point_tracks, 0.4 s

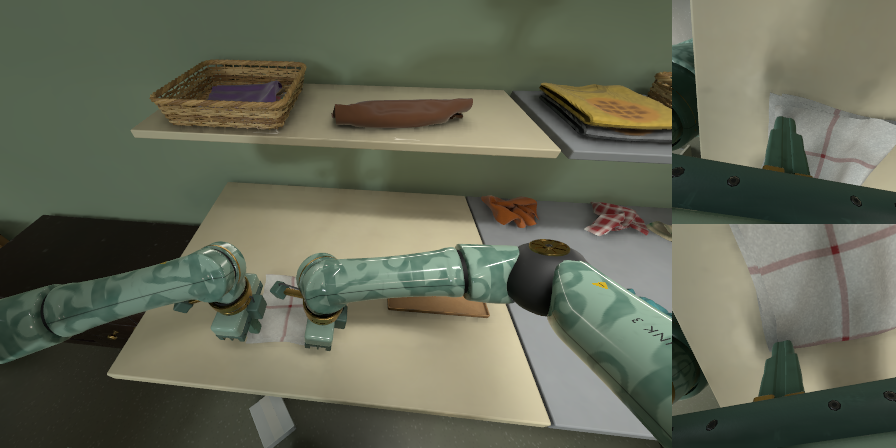R -32 233 555, -7 69 72, 10 -71 69, 0. L -170 216 551, 7 69 72, 10 -72 69, 0. Base. Head 6 46. Camera 1405, 0 -70 -72
0: (321.7, 307.3, 0.468)
1: (319.0, 338.1, 0.548)
2: (320.3, 328.6, 0.562)
10: (233.6, 297.9, 0.465)
11: (255.1, 321.3, 0.558)
12: (252.1, 330.7, 0.544)
base: (0.000, 0.000, 0.000)
head: (0.101, 0.800)

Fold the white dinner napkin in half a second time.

0: (319.0, 297.0, 0.461)
1: (316.1, 329.9, 0.540)
2: (317.5, 320.3, 0.554)
10: (233.9, 285.7, 0.468)
11: (256.5, 311.2, 0.560)
12: (253.5, 320.3, 0.546)
